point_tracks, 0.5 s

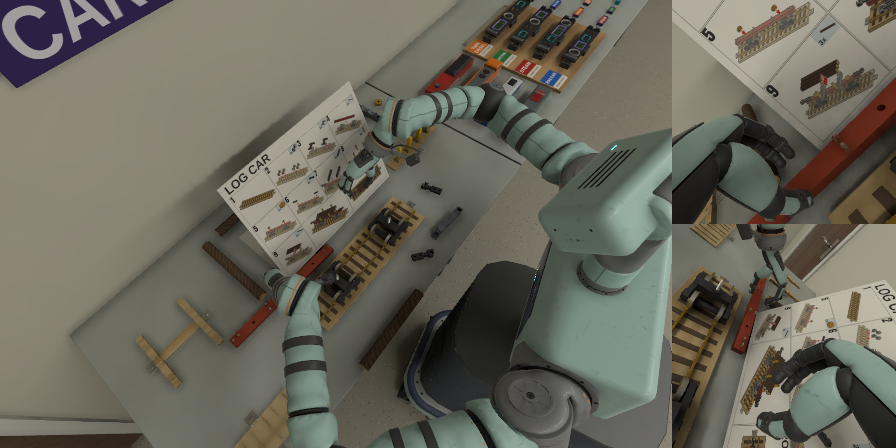R 54 -87 881, 4 49 87, -91 38 -17, 30, tips 12 18 104, 20 60 105, 6 61 105. L -129 156 866, 1 47 88, 74 59 -33, 34, tips 13 -16 105, 20 -62 105, 5 -63 105. Base. Camera 1711, -4 -49 -87
0: (357.9, 155.2, 0.776)
1: (366.5, 183.7, 0.885)
2: (348.1, 191.1, 0.876)
3: (0.012, 0.018, 0.104)
4: (0.020, 0.060, 0.105)
5: (0.006, 0.061, 0.105)
10: (273.1, 270.3, 0.760)
11: (289.0, 295.4, 0.857)
12: (273.6, 281.0, 0.874)
13: (0.013, -0.016, 0.105)
14: (0.020, -0.062, 0.105)
15: (0.005, -0.063, 0.105)
base: (0.000, 0.000, 0.000)

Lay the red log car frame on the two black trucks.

0: (358.0, 155.3, 0.776)
1: (366.5, 183.7, 0.885)
2: (348.0, 191.2, 0.876)
3: (0.013, 0.017, 0.104)
10: (275.3, 274.5, 0.782)
11: (290.0, 298.0, 0.880)
12: (276.3, 284.9, 0.896)
13: (0.013, -0.019, 0.105)
14: (0.020, -0.060, 0.105)
15: (0.005, -0.060, 0.105)
